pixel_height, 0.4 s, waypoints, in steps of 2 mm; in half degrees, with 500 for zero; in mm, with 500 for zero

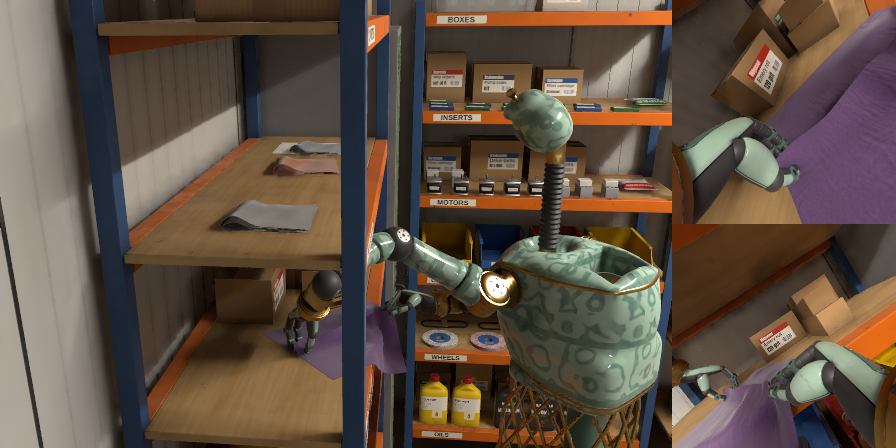R 117 654 1368, -68 10 -73, -73 -11 67, 0, tips 13 32 105, 17 43 106, 5 42 107. L -74 665 1222, 0 100 0, 63 1 -78, 17, tips 13 -27 103, 18 -55 104, 3 -59 104. Camera 1856, 0 31 95, 100 1 0

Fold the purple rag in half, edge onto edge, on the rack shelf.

R389310601500500500500t502525488i499483492m499489494 L303346596500500500519t500513503i500490502m500494502
